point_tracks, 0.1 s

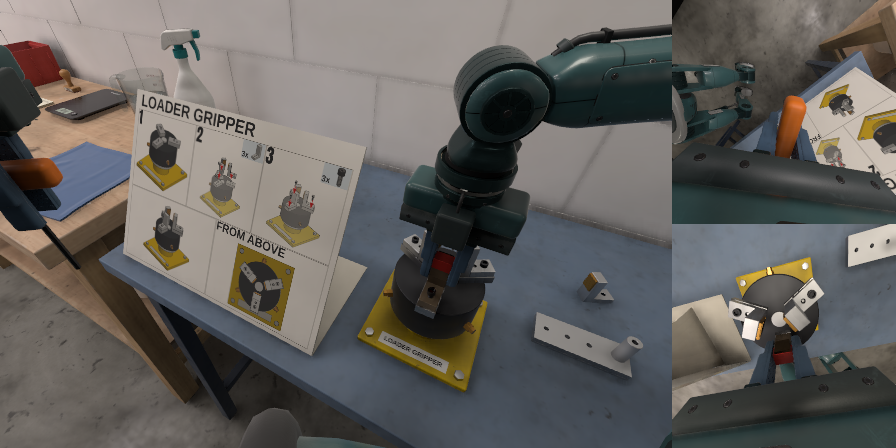R 127 55 395, 0 75 66, 87 32 -36, 22. L -274 -15 295, 1 75 66, -14 -65 74, 18. Base. Head -10 41. Camera 456, 0 -75 -66
0: (466.6, 186.7, 0.316)
1: (423.1, 262.2, 0.402)
2: (457.3, 275.1, 0.387)
10: (-81.8, 64.4, 0.216)
11: (43.3, 194.1, 0.309)
12: (20.4, 219.7, 0.281)
base: (0.000, 0.000, 0.000)
head: (-0.168, 0.722)

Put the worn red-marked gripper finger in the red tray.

0: (467.3, 185.1, 0.314)
1: (432.2, 264.4, 0.397)
2: (448.6, 270.6, 0.390)
10: (-82.0, 64.0, 0.215)
11: (38.4, 199.4, 0.302)
12: (25.9, 213.2, 0.287)
head: (-0.167, 0.721)
